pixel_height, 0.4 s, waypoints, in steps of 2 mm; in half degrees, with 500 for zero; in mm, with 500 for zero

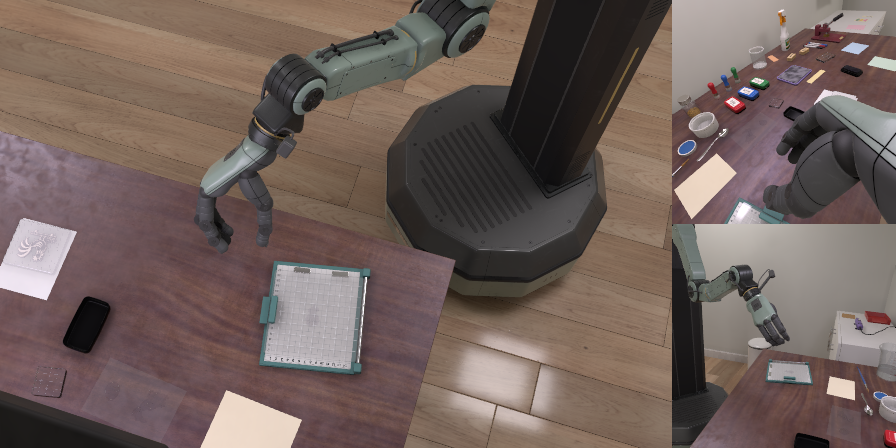R -157 1240 548, 14 77 -62, -99 15 -3, 43, tips 20 26 149, 27 88 150, 5 87 150, -16 86 145. Camera 2228, -1 91 42, 100 1 0

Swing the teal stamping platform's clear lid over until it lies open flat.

R251277449477518489492t500502500i500496500m500496500r500499500
